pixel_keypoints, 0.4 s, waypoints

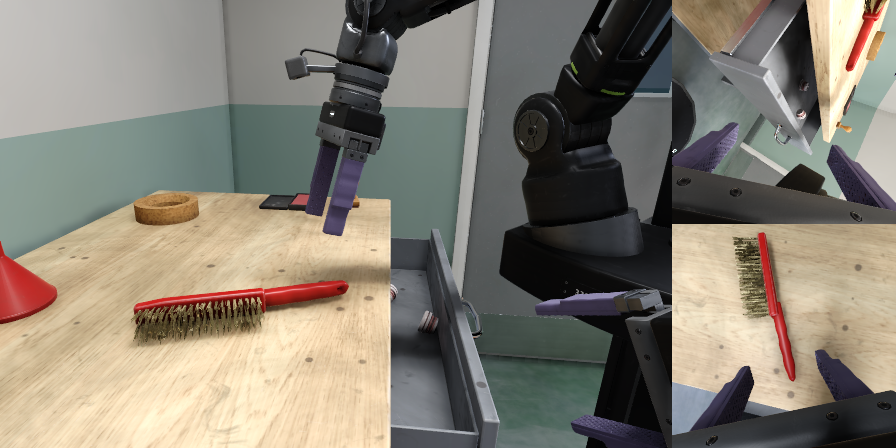R -16 -12 584, -26 94 22, -31 -30 90, 77. L 241 145 449, -31 19 93, -25 -96 12, 110. Camera 1202, 1 -95 -32

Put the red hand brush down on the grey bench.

R512332491504487463476449515 L854734500712617500752805500
